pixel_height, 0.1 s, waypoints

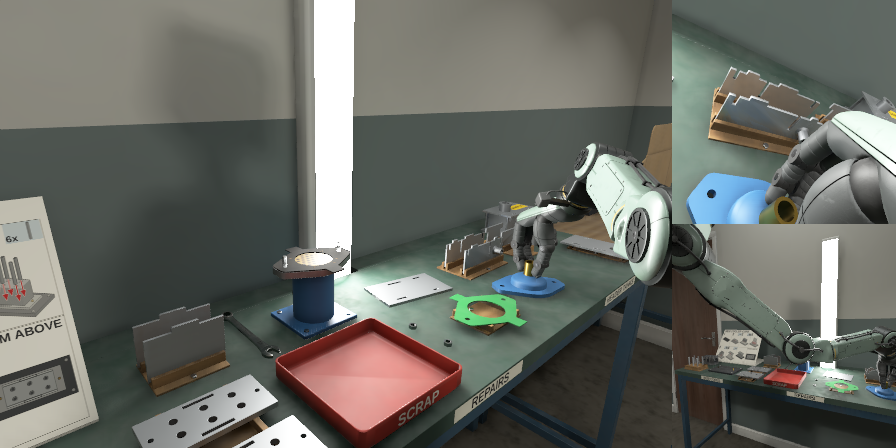R 414 344 854, -1 100 0, -18 0 98, 15, tips 20 36 148, 31 71 150, 8 69 150, -13 51 67. Base. Camera 396, 0 28 96, 100 0 0

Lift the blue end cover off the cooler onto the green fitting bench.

R529266048500499500486t501518494i498491497m500491496r500499501 B500500500
